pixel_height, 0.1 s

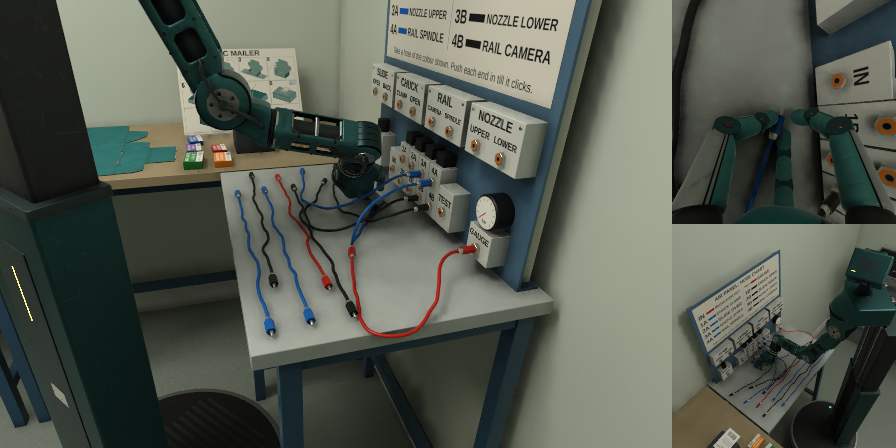R 104 423 985, 47 64 61, 88 -38 -28, 20, tips 0 -18 153, 16 9 153, -16 9 153. Base. Camera 444, 1 46 89, 100 -2 0

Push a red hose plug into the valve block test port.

R375194017500500500489t500505498i493496497m508495496 B500500500
